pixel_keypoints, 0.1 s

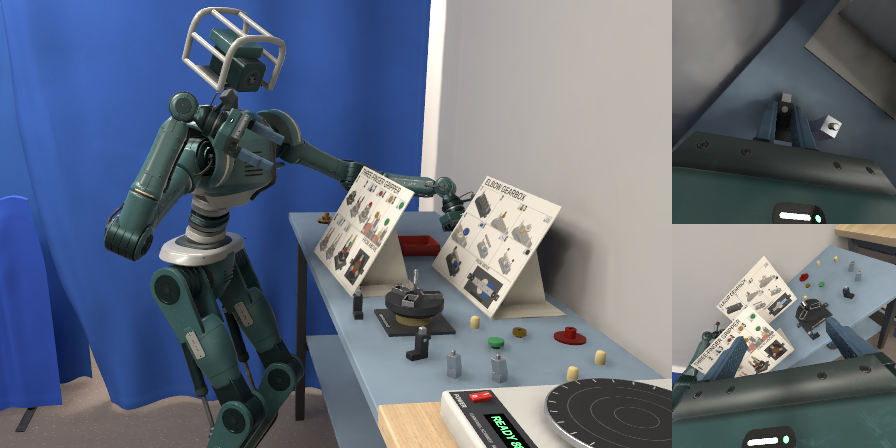R -137 -157 1505, 89 43 15, -13 56 -82, 110. L 411 76 2131, 32 91 -26, -80 12 -59, 19. Base. Camera 580, 3 -97 -23

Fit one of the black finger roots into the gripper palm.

L618475498630528501634526495 B500500500
